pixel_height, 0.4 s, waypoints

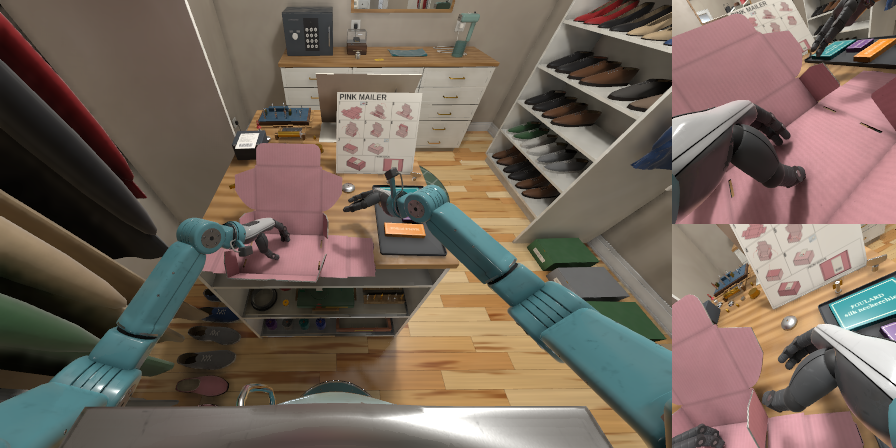R 42 458 457, -90 44 8, 28 43 86, 48, tips 15 15 124, 21 78 125, 4 78 126. L -160 533 364, 37 93 -5, -29 7 -95, 46, tips 15 -16 124, 21 -77 126, 4 -78 125. Base. Head 0 50. Camera 553, 0 76 64, 100 0 0

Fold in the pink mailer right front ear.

R344194100488508522501t500500500i500500500m500500500 L280248010500500500496t492497499i500500500m500499501 B500500500 E500500
